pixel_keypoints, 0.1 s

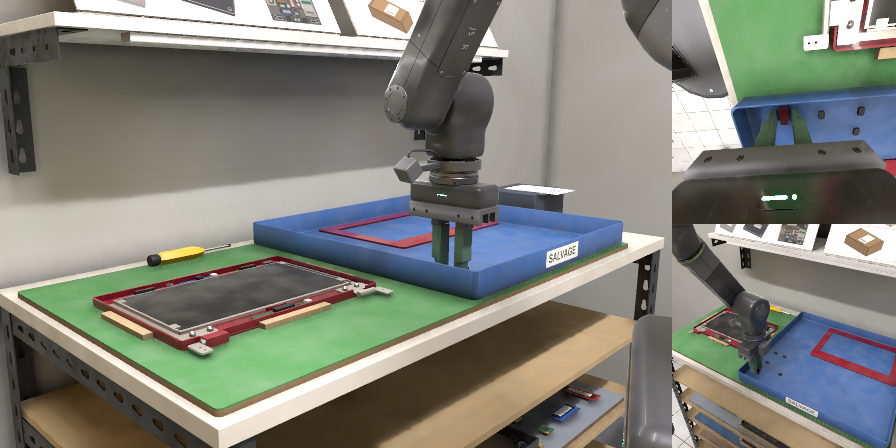R 155 64 867, 1 98 20, -70 -14 70, 20. Base. Camera 1064, 0 -98 -20

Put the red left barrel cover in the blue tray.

R616429500627566497600557502 B500500500
